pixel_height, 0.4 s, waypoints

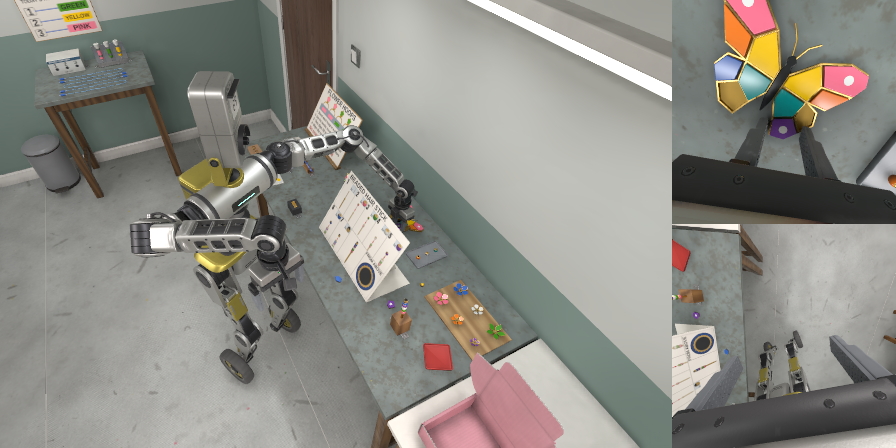R -135 830 555, 0 100 0, -73 0 -68, 110. L 273 1277 1191, 0 100 0, 56 0 -83, 41. Base. Camera 1296, 0 73 68, 100 0 0

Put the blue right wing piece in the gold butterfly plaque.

R279290466500499500500 L398223026500500500495 B500500500
